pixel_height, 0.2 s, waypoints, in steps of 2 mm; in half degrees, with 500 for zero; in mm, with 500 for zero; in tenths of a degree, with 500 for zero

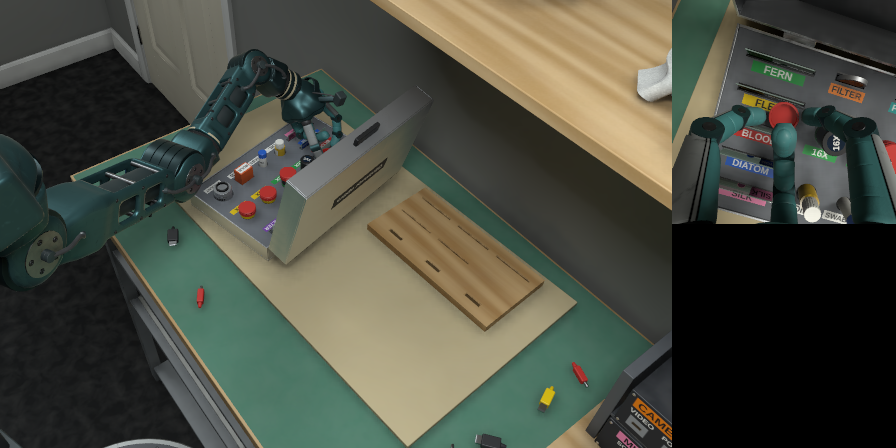R -16 975 1081, 34 93 -16, -78 18 -60, 39, tips 0 -31 153, 26 15 152, 20 -11 111. Base. Camera 1900, 1 75 67, 100 -1 0

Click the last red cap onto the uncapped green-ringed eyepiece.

R320150460500500500499t500501500i500500500m500500498 B500500500
